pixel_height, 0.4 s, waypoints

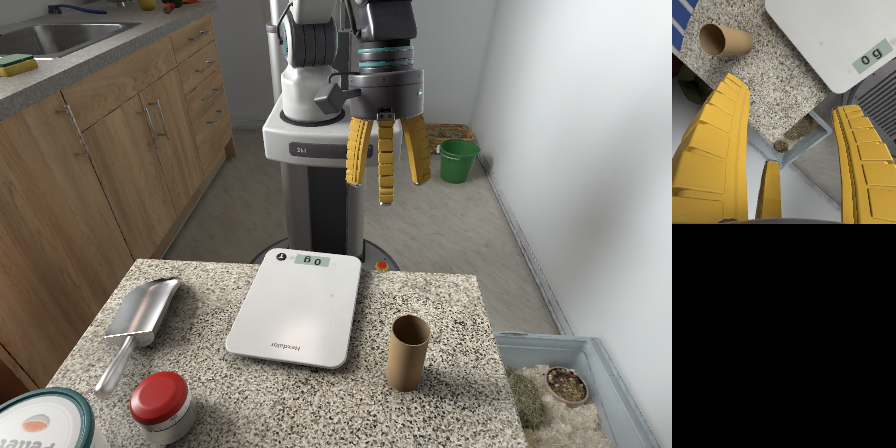R 67 274 439, 6 97 -23, -79 19 59, 78. Camera 473, 0 60 80, 100 0 0

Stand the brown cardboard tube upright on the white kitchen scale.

R399249167491547485499
